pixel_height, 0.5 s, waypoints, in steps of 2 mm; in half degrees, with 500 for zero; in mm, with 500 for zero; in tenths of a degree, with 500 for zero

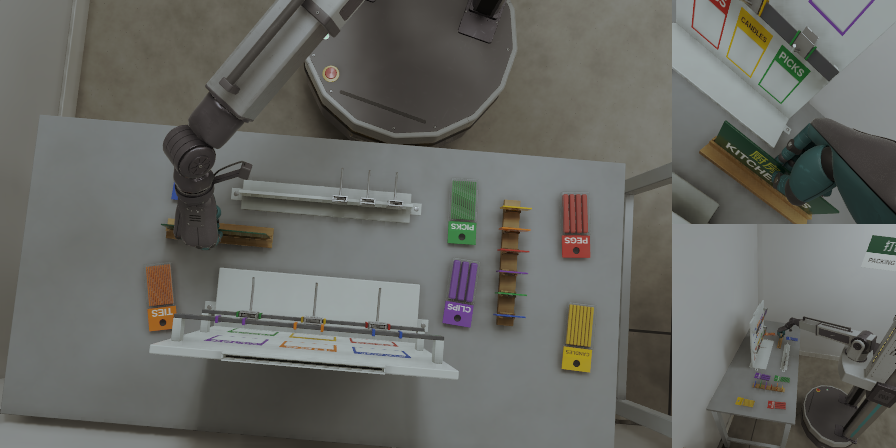R -229 1256 114, 0 100 1, -8 1 -100, 0, tips 15 38 122, 24 54 121, 7 54 123, -9 31 78, -18 32 70. Base. Camera 2066, 0 99 10, 100 0 0

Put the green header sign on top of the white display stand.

R212229414500500500499t502516493i498493498m499492496r500498493l503499492 B500500500
